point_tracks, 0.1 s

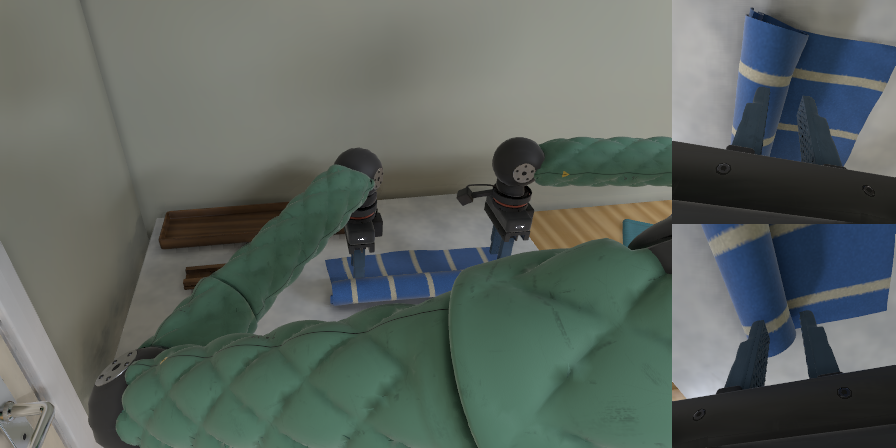R 328 61 1022, 2 82 57, -10 -57 82, 28. L 43 82 1002, 2 82 57, -11 -56 82, 26. Base. Camera 714, -2 -82 -57
0: (508.4, 202.9, 0.954)
1: (502.4, 260.7, 1.002)
2: (493.7, 245.9, 1.042)
10: (356.7, 214.1, 0.933)
11: (355.0, 257.5, 1.020)
12: (358.3, 272.2, 0.983)
base: (0.000, 0.000, 0.000)

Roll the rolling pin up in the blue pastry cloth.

0: (519.7, 217.2, 0.911)
1: (512.8, 276.7, 0.960)
2: (503.3, 260.7, 0.999)
10: (361.0, 229.3, 0.889)
11: (358.8, 272.3, 0.978)
12: (362.5, 289.4, 0.939)
